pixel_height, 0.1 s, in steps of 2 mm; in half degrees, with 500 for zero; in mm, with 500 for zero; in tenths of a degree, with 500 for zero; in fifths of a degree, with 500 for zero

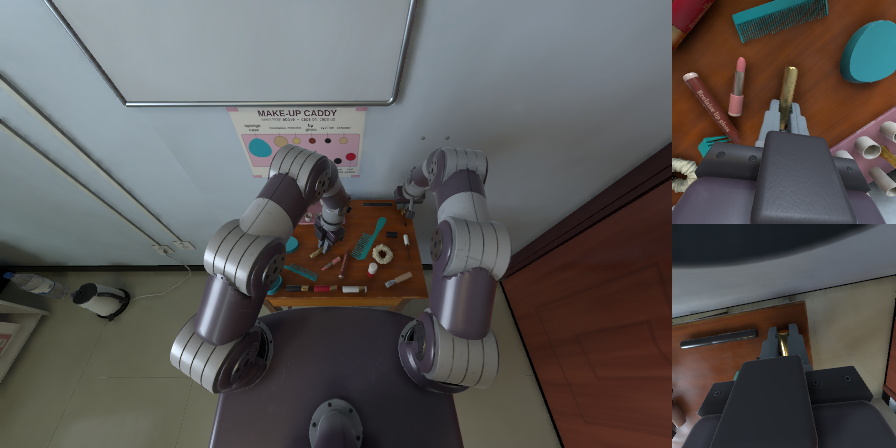R 257 763 575, 0 97 26, 100 0 0, 15. L -40 763 396, -19 97 -16, -64 0 77, 16. Base. Head 0 57. Camera 1548, 0 84 54, 100 0 0

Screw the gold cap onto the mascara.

R402203396500500500486 L323245396500500500485 E501500
